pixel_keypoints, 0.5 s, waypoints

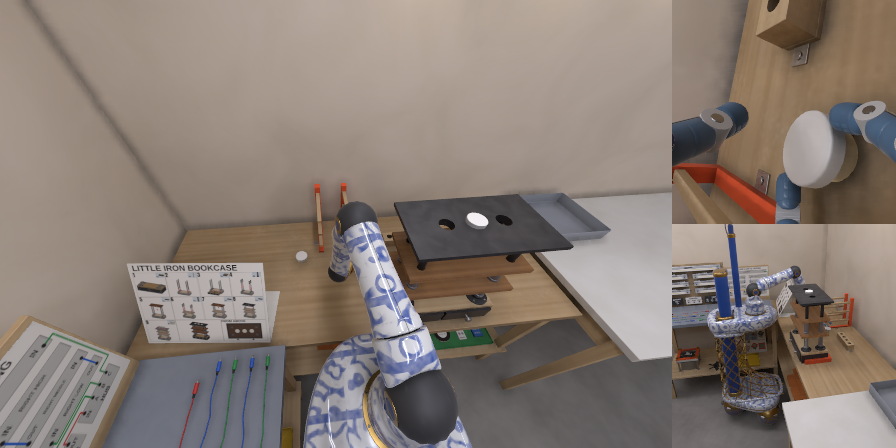R 127 108 1003, 47 -24 85, -23 89 38, 58, tips 0 -34 147, 32 22 147, -31 22 148. Base. Head -6 46. Camera 1607, 0 -70 -72

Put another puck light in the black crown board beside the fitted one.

R510553430531533424526550423t500500500i494497499m505498498
